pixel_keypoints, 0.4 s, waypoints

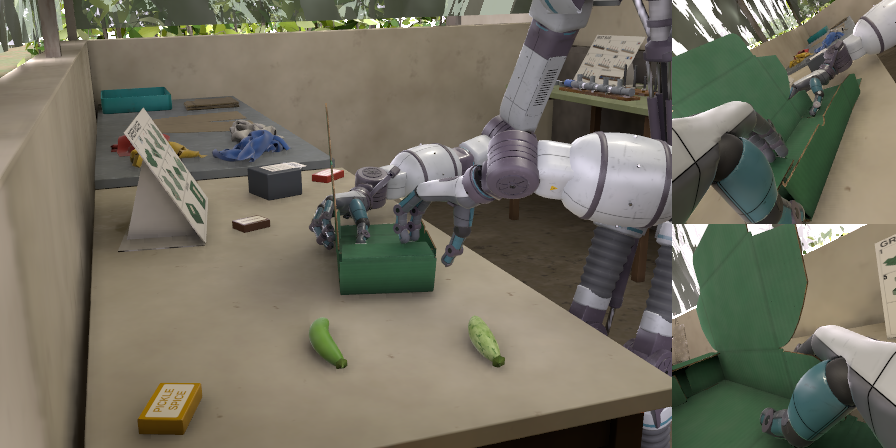R 22 37 1609, 12 75 -65, -87 -23 -43, 45, tips 34 31 152, 29 100 155, 6 93 155. L 171 37 1349, -19 85 49, 68 47 -56, 67, tips 21 -15 154, 30 -101 155, 6 -105 154. Base. Camera 1285, -3 -96 -28

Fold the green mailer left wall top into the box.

R503469501524536502495524500t488492501i500498500m500501500 L601453489605561482577521499t500506500i500495500m500499501 B500500500
